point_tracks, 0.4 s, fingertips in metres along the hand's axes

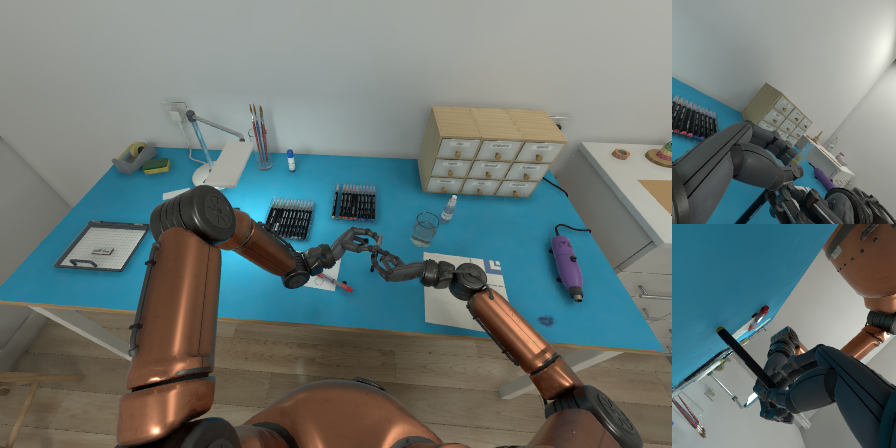R 107 78 735, -60 -61 52, -80 46 -38, 6, tips 12 28 105, 20 47 105, 5 47 105, -8 36 46. L 100 47 715, 97 14 -22, -24 79 -56, 8, tips 13 -26 105, 20 -48 105, 6 -46 106, -9 -37 47. Camera 1459, 0 -65 -76
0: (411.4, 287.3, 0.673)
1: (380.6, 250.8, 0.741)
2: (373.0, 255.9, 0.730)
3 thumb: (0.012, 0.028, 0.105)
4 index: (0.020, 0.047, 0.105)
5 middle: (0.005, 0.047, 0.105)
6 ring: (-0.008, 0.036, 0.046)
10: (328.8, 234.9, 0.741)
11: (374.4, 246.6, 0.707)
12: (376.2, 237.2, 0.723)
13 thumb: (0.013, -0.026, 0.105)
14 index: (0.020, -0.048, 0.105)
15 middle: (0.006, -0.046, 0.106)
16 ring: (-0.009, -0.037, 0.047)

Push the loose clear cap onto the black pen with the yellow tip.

0: (411.3, 287.1, 0.673)
1: (379.6, 251.3, 0.740)
2: (373.7, 255.2, 0.732)
3 thumb: (0.014, 0.039, 0.101)
4 index: (0.019, 0.042, 0.103)
5 middle: (0.005, 0.042, 0.103)
10: (328.9, 234.9, 0.741)
11: (373.9, 249.9, 0.702)
12: (376.9, 234.1, 0.728)
13 thumb: (0.012, -0.019, 0.104)
14 index: (0.021, -0.058, 0.105)
15 middle: (0.006, -0.059, 0.105)
16 ring: (-0.009, -0.035, 0.051)
